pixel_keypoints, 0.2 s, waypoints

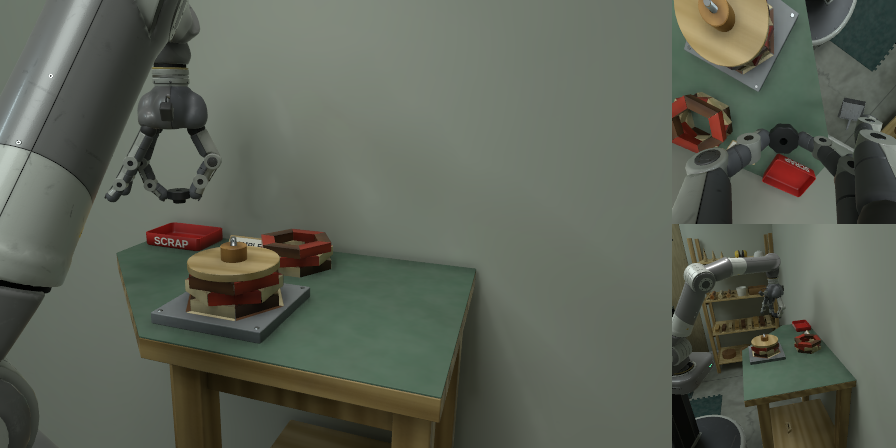R -279 -63 909, -1 96 26, -99 2 -14, 33, tips 0 -30 175, 30 103 173, 0 27 178, -30 99 175. Camera 336, 1 -97 -25

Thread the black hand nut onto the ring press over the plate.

R353345452369453452346453451t500512496i500505496m500481494r500497501
